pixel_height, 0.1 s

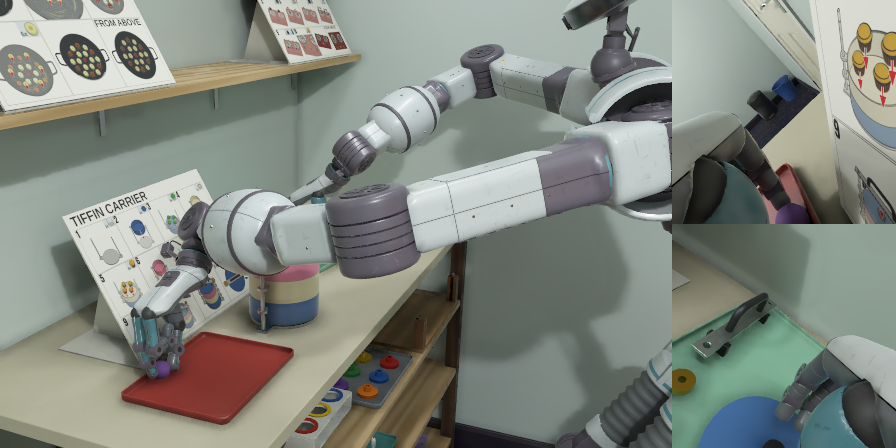R -66 577 1769, 0 100 -1, -92 0 40, 51, tips 21 22 153, 30 93 155, 6 93 155. L -293 605 1141, 6 97 -24, 48 19 86, 13, tips 20 -34 153, 23 -80 155, 8 -54 85. Base. Camera 635, 0 29 96, 100 -1 0

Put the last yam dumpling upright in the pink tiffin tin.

R306236058500500500499t500500500i500500500m500500501 L161360034500500500487t501489498i501510498m500500496 B500500500
